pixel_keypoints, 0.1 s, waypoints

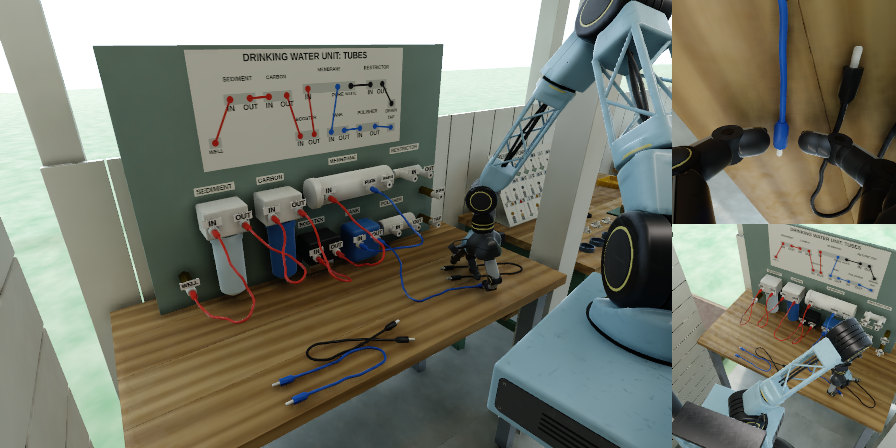R 435 174 1132, 14 90 41, -16 -39 91, 26, tips 0 -26 158, 30 125 156, 0 24 160, -30 124 157. Base. Camera 636, -3 -92 -39

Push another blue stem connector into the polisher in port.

R643539503645595507640585499t500500500i500500500m500500500 B500500500
